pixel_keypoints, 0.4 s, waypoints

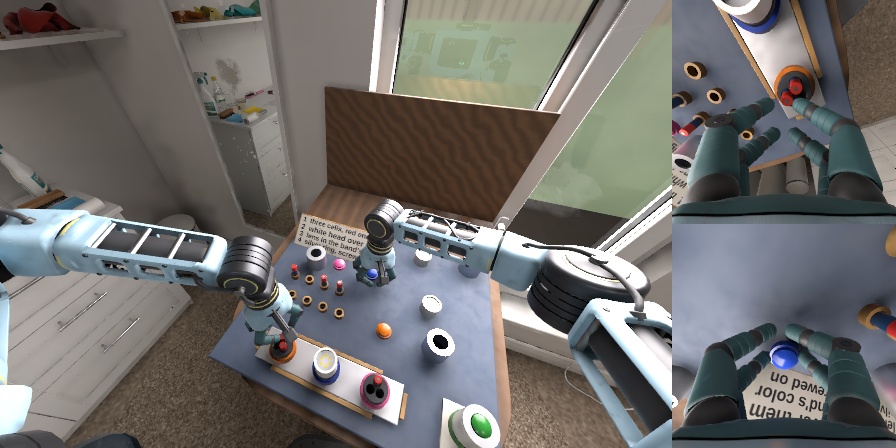R 102 150 656, 0 72 69, -100 2 -3, 8, tips 18 -15 128, 19 9 126, -19 24 130, -19 -23 130. L -122 214 500, 3 70 72, -76 48 -44, 18, tips 19 16 131, 19 -18 131, -19 -12 129, -19 12 129. Base. Camera 595, 0 -72 -69

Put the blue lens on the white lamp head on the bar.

R541536481539578483532578484t500500500i500499500m500484496r500514496 L429589529434642520450621528t500500500i500500500m500495502r500506501 B501500500
